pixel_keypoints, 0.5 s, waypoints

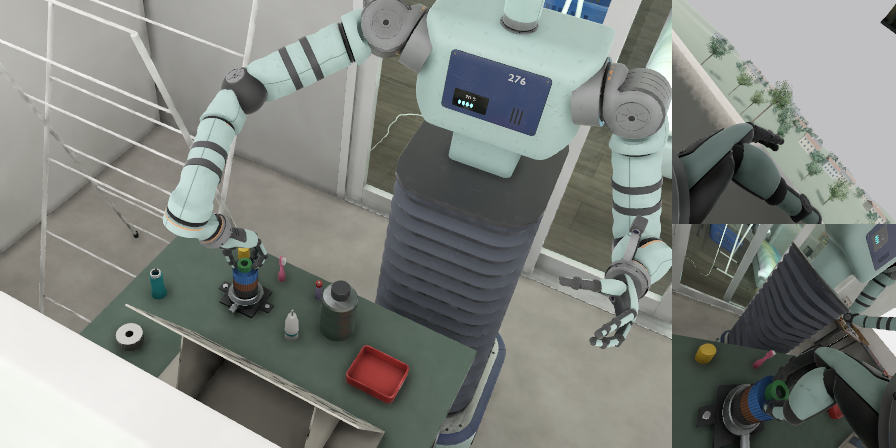R -183 78 1411, -7 69 72, 96 -16 24, 22, tips 14 22 105, 21 56 106, 4 58 106. L 348 119 1004, -95 4 -31, -25 -70 67, 81, tips 13 10 103, 18 -89 104, 3 -89 105. Base. Camera 1188, 6 -69 -72

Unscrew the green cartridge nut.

R406495500395548510420567490t498492500i499509499m501510499 L812615500 B500500500
